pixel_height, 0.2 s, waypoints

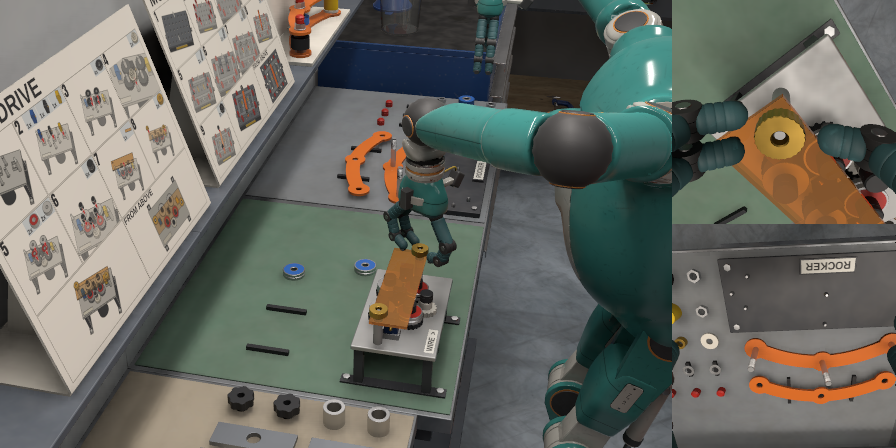R 313 666 1793, 0 100 0, -22 0 -98, 126, tips 0 -75 146, 12 74 147, -12 74 147. L 136 792 1219, 1 100 0, 60 0 -80, 39, tips 0 27 129, 12 -27 131, -12 -30 130. Base. Camera 919, 0 52 86, 100 0 0

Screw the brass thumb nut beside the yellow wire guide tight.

R485053253 L419253129500500500498t500500500i500501500m500503500 B500500500
